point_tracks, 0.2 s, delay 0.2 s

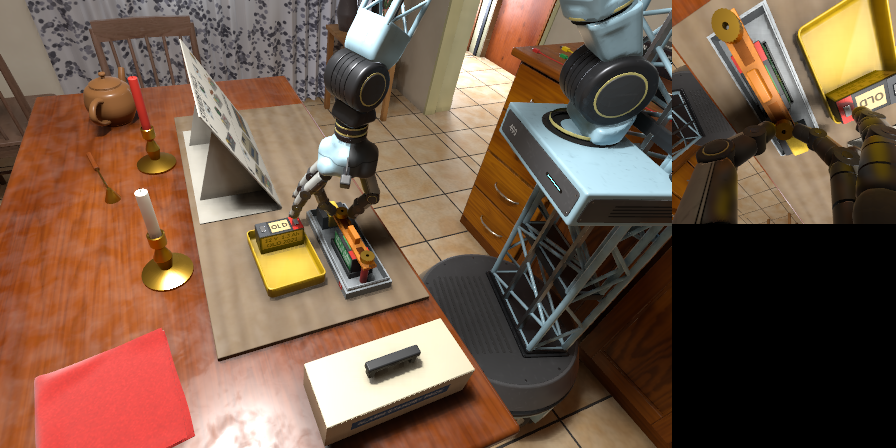R 14 -33 834, -7 73 68, -99 -14 5, 20, tips 0 -23 175, 30 97 175, 0 21 177, -30 103 173. Camera 648, 7 -73 -68
0: (346.7, 159.7, 0.752)
1: (351.0, 208.6, 0.833)
2: (332.0, 205.9, 0.835)
3: (0.000, -0.023, 0.175)
4: (0.030, 0.097, 0.175)
5: (0.000, 0.021, 0.177)
6: (-0.030, 0.103, 0.173)

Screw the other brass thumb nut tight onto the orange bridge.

0: (346.6, 159.7, 0.752)
1: (344.9, 210.7, 0.826)
2: (338.1, 203.8, 0.841)
3: (0.000, -0.010, 0.170)
4: (0.030, 0.095, 0.176)
5: (0.000, 0.003, 0.171)
6: (-0.030, 0.099, 0.175)
